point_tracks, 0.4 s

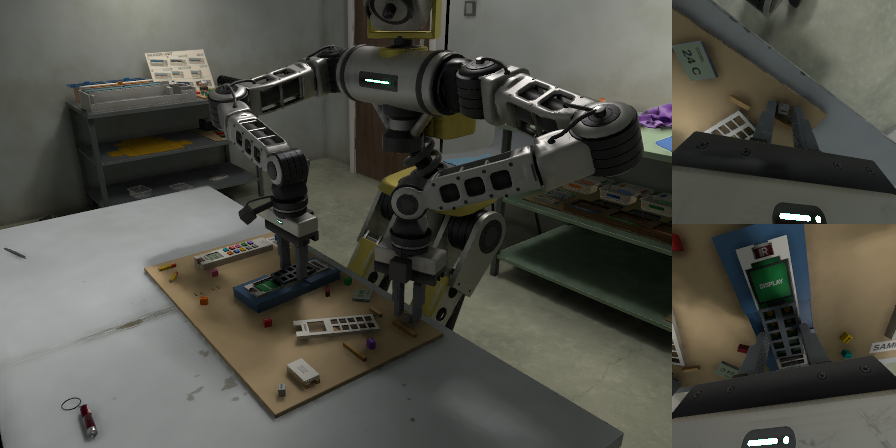R -84 85 1082, 2 90 43, -65 -32 69, 44. L 125 151 956, 2 93 38, 84 19 -51, 23. Base. Camera 1250, -2 -93 -38
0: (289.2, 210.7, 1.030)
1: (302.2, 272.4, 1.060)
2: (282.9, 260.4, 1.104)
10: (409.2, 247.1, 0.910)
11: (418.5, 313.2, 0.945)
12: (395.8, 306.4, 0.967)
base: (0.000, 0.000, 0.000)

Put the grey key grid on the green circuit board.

0: (289.3, 210.7, 1.039)
1: (300.3, 272.0, 1.066)
2: (284.5, 263.1, 1.103)
10: (409.1, 247.1, 0.910)
11: (418.4, 313.1, 0.945)
12: (395.7, 306.4, 0.967)
